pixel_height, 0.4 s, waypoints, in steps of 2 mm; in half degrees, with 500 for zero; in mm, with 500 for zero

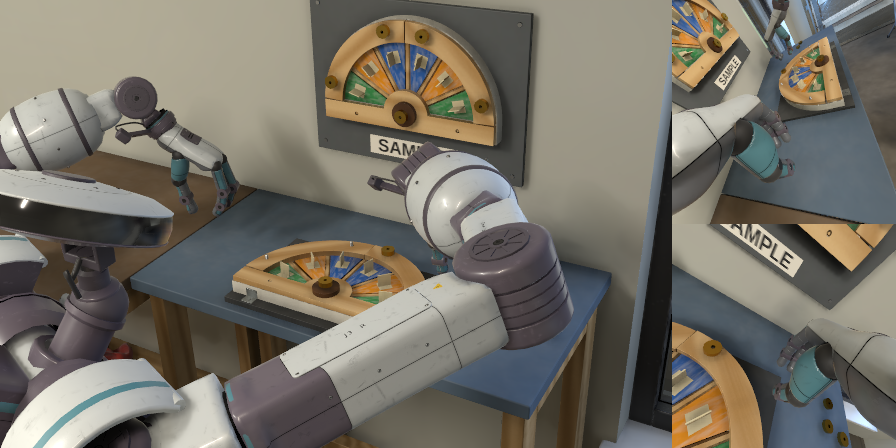R 169 842 1398, 2 100 0, 60 -1 80, 31, tips 21 32 153, 34 84 154, 9 84 154. L -301 806 1585, 0 100 1, -99 0 10, 32, tips 22 -32 154, 34 -84 155, 9 -84 155. Camera 1755, -2 48 88, 100 5 0

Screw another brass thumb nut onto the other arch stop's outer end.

R496271452501447501501t500500500i500500500m500501500 L204204474500500500501t500500500i500501501
